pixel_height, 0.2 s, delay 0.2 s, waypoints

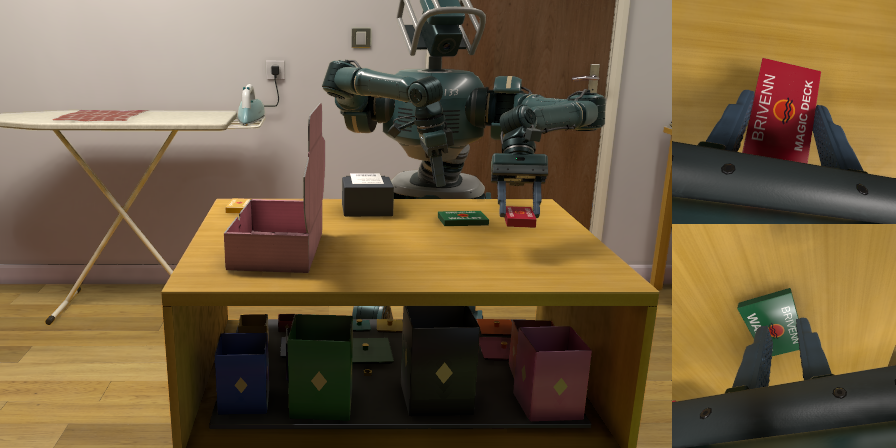R 244 385 1620, 20 98 3, -3 -3 100, 25. L 377 395 1387, -8 78 -63, -99 1 14, 56. Base. Camera 483, 0 29 96, 100 0 0

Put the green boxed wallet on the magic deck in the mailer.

R456184088501501501558 L519210087500500500497 B500500500
